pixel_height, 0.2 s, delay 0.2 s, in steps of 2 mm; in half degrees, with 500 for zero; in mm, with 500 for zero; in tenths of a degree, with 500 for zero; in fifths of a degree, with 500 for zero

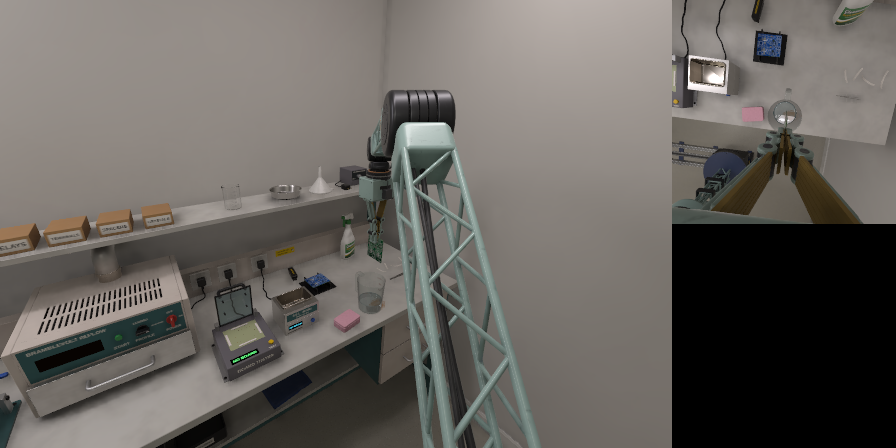R 154 474 1030, 0 100 -2, 83 1 56, 0. Base. Head -35 22. Camera 815, 0 38 93, 100 0 0

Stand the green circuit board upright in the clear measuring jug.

R373246148502500500499
